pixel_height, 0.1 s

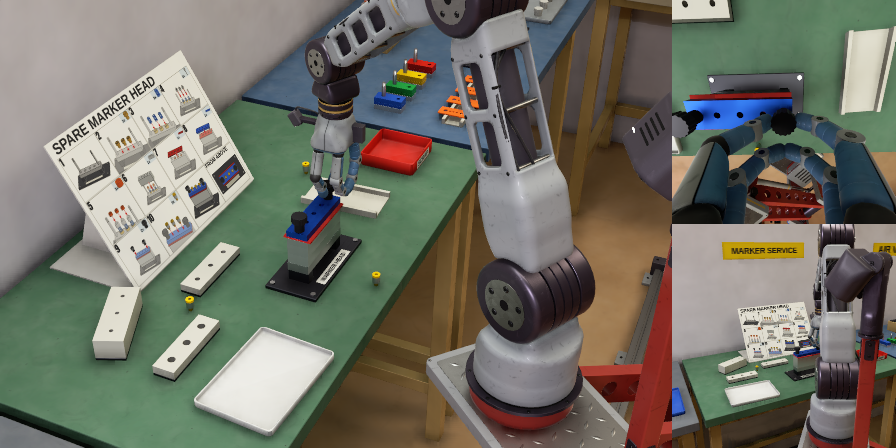R -3 938 1501, 1 100 -1, 42 0 91, 21, tips 18 -18 146, 18 19 146, -18 6 142, -18 -5 141. Base. Camera 1078, 0 56 83, 100 0 0

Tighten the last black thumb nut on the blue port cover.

R333187140500537500485t501524489i500469485m500482490r500518490 B500500500
